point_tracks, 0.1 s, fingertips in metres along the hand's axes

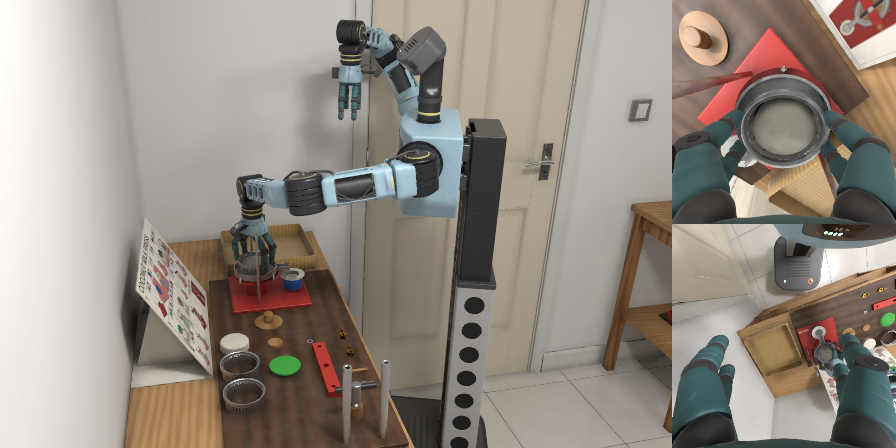R 41 -333 1861, -1 92 40, -13 40 -91, 112, tips 19 -66 131, 19 66 131, -19 66 131, -19 -66 131. L -238 99 1845, -2 92 40, -84 -23 48, 81, tips 19 48 131, 19 -50 131, -19 -49 131, -19 48 132. Base. Camera 967, 1 -92 -40
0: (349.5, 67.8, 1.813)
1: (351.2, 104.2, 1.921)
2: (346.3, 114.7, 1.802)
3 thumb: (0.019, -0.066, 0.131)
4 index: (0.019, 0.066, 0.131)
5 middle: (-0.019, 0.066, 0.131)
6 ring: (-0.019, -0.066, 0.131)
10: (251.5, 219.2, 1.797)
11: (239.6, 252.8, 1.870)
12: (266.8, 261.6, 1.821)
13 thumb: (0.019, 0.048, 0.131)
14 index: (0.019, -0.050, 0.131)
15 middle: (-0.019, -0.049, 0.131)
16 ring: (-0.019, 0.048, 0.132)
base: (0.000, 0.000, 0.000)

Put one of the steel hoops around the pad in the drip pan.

10: (251.6, 221.1, 1.800)
11: (241.7, 255.2, 1.869)
12: (264.8, 262.7, 1.827)
13 thumb: (0.019, 0.037, 0.131)
14 index: (0.020, -0.034, 0.132)
15 middle: (-0.018, -0.032, 0.131)
16 ring: (-0.018, 0.032, 0.132)
